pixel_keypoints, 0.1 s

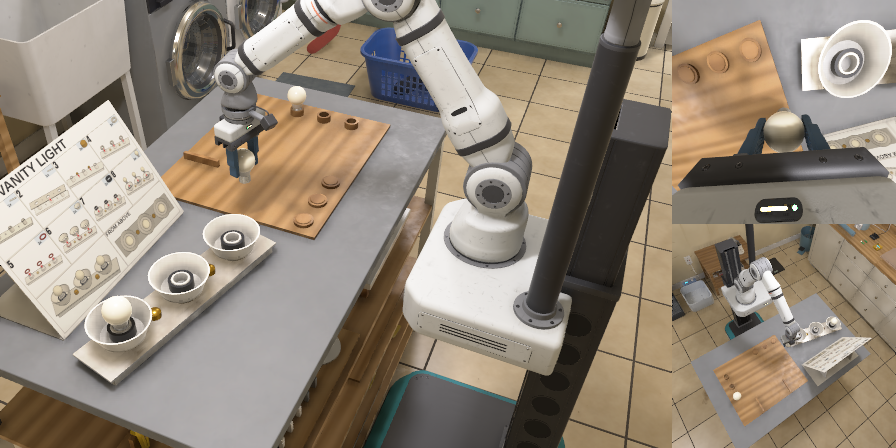R -199 -128 1479, -2 76 65, -58 52 -63, 49. Base. Camera 1015, 2 -77 -64

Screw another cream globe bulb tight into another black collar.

R390360471403422471386444472 B500500500
